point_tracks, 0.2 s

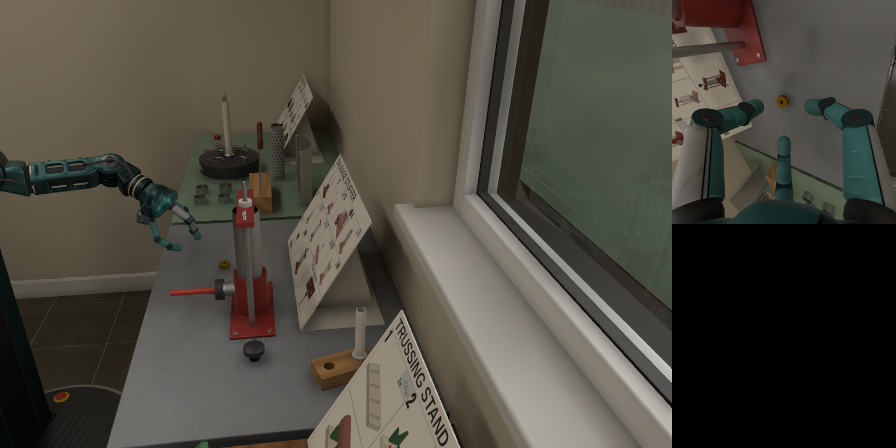R -370 31 1380, 54 73 42, -70 12 70, 56, tips 0 -36 153, 31 18 153, -32 18 153. Base. Camera 766, 1 -89 -45
0: (155.3, 199.6, 1.330)
1: (195.4, 233.9, 1.354)
2: (179.9, 236.9, 1.407)
3: (0.000, -0.036, 0.153)
4: (0.031, 0.018, 0.153)
5: (-0.032, 0.018, 0.153)
base: (0.000, 0.000, 0.000)

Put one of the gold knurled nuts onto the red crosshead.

0: (168.8, 207.2, 1.356)
1: (209.3, 239.0, 1.387)
2: (191.7, 243.0, 1.435)
5: (-0.031, 0.019, 0.153)
